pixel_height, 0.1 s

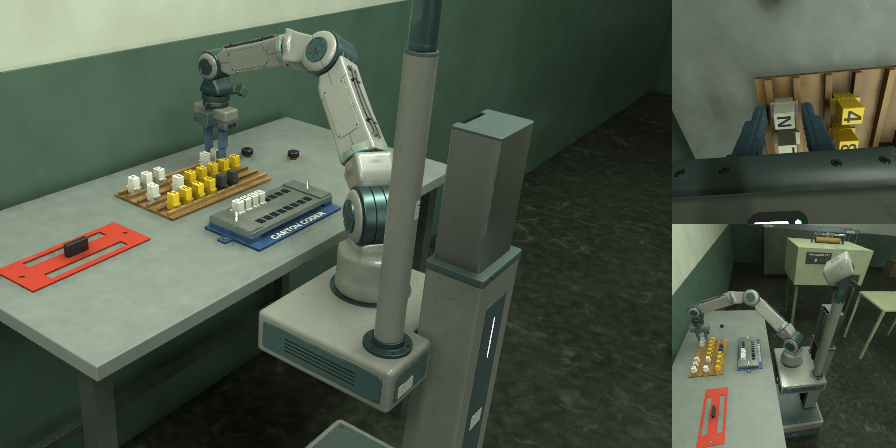R -261 680 1817, -1 100 0, 81 1 -59, 36. Base. Camera 723, 3 43 90, 100 -7 0

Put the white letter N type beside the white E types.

R215150043500500500476 B500500500
